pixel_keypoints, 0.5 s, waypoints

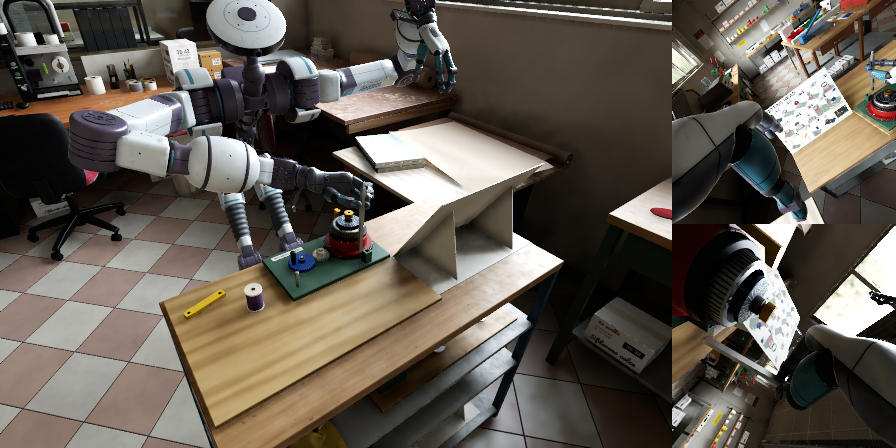R 66 -56 1003, 56 46 -69, 83 -29 47, 5, tips 21 44 153, 29 68 154, 6 69 154. L 306 -466 1265, 0 83 56, -49 -49 72, 119, tips 21 14 152, 30 -130 154, 6 -130 154. Base. Camera 746, 0 -83 -56

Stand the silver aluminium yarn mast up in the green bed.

R501439502523467504529465501t501518494i500488495m500494497 L597227500 B500500500
